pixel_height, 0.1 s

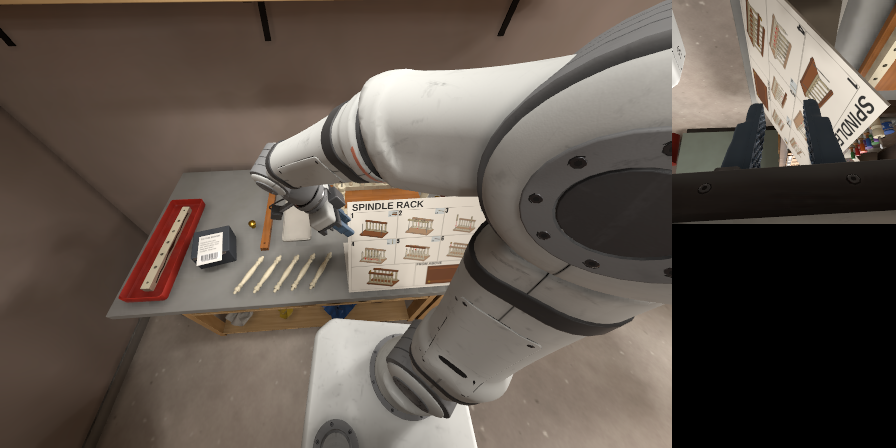R 26 426 331, 56 82 10, -18 0 98, 30. Base. Camera 706, 0 79 62, 100 0 0

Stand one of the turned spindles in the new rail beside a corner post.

R329240240504467490500 B500500500
